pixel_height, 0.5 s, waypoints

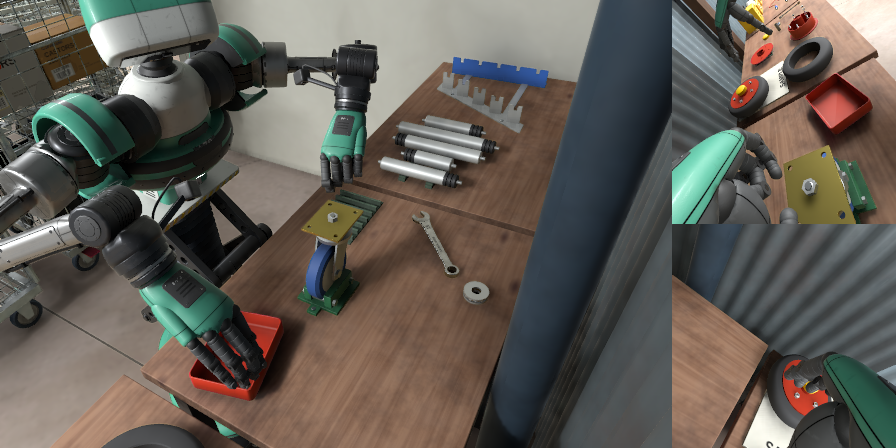R -180 521 380, -1 100 1, 86 1 -51, 96, tips 15 -12 123, 21 106 124, 4 106 125, -13 107 122, -28 104 102. L -28 530 745, -1 100 0, 29 0 96, 17, tips 17 -24 106, 17 -70 107, 6 -43 74, -10 -40 66, -21 -39 60. Base. Camera 772, -4 64 76, 100 6 0

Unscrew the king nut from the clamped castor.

Rt500500500 L330194233500528500499t500500500i499500500m501500500r499500500l500499500 B500500500
